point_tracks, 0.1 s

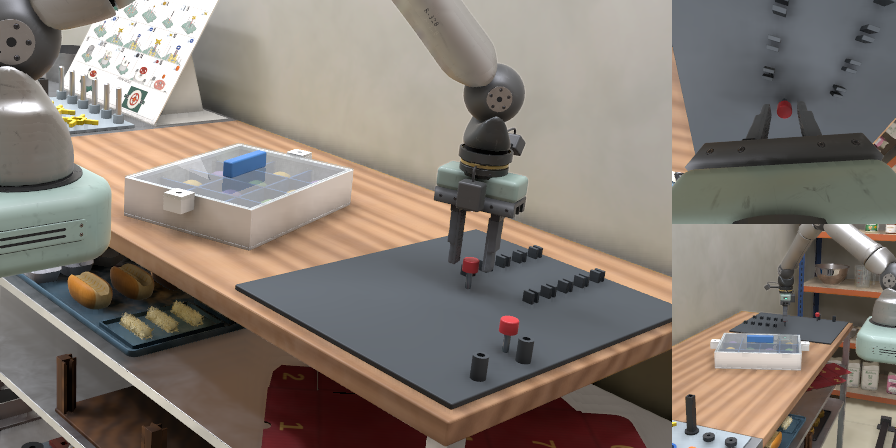R 182 45 1353, -9 95 31, 87 22 -44, 38. Base. Camera 499, 8 -95 -31
0: (482.4, 170.7, 1.316)
1: (450.9, 251.7, 1.366)
2: (490.7, 261.9, 1.341)
base: (0.000, 0.000, 0.000)

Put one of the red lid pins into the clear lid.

0: (481.7, 173.3, 1.317)
1: (450.4, 254.2, 1.367)
2: (490.2, 264.4, 1.341)
